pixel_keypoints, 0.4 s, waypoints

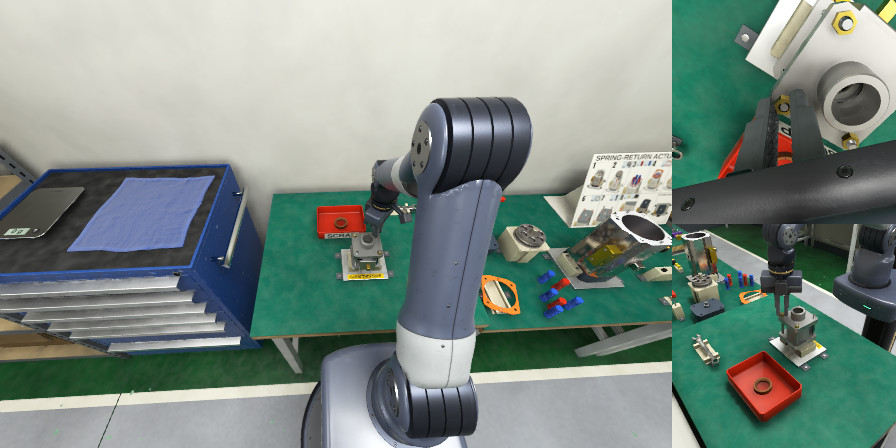R 129 22 775, 0 64 77, -60 62 -52, 12. Base. Head -3 50. Camera 753, 0 -64 -77

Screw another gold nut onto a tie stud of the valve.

R545469501545506495533511507 B500500500 E500500
